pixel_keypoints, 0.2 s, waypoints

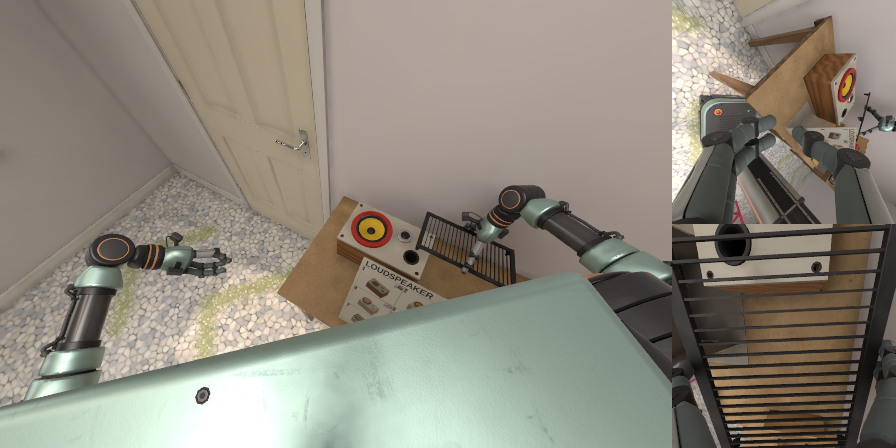R 427 84 741, -16 63 76, 45 -64 62, 126, tips 0 -97 130, 12 97 132, -12 97 132. L -326 114 645, 64 22 74, 69 -60 -42, 17, tips 0 17 145, 12 -16 147, -12 -17 147. Base. Camera 1670, 0 -51 -86

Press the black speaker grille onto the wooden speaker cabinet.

R634492501608550507615504502t500512508i500492505m500490507 L338551500389553503385561497t500500500i500500500m500500500 B500500500
